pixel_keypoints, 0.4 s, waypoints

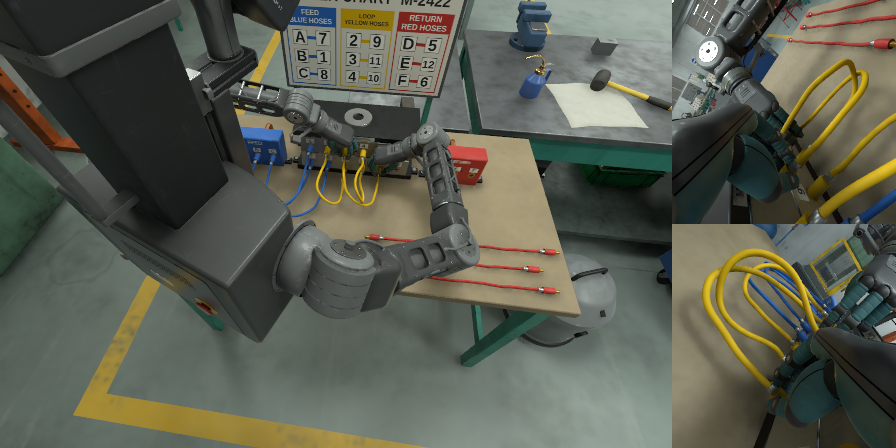R 145 -176 1081, -12 30 95, -99 -9 -9, 9, tips 20 35 124, 27 58 127, 8 60 126, -10 43 56. L 26 -226 1037, 15 32 94, -96 -16 21, 9, tips 18 -36 124, 25 -59 126, 8 -61 127, -10 -43 56. Base. Camera 1652, 0 -58 -82

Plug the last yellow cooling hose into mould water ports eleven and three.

R552392500545420500540418501t500513496i498493498m499493497r500500500 L501361501504393500509393502t501487496i498508498m499508497r500501500 B501500501
